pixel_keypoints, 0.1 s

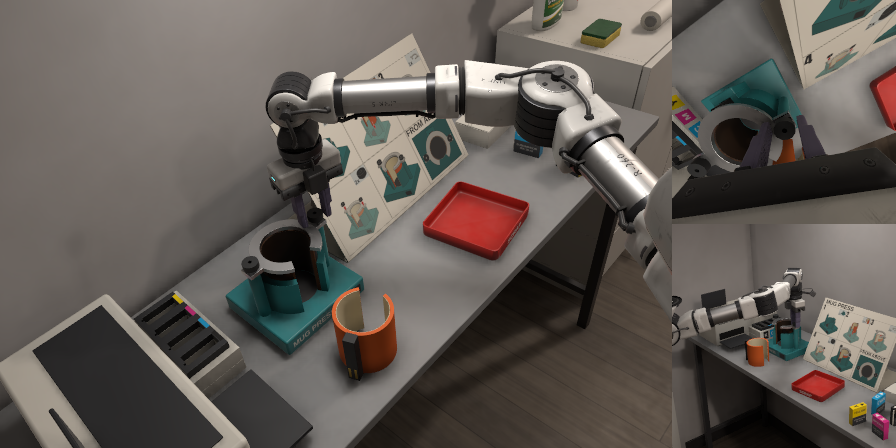R -37 -17 1008, 13 74 67, 85 -43 31, 36. Base. Camera 816, -12 -74 -66

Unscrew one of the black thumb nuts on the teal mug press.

R467399500462486511493481490 B500500500
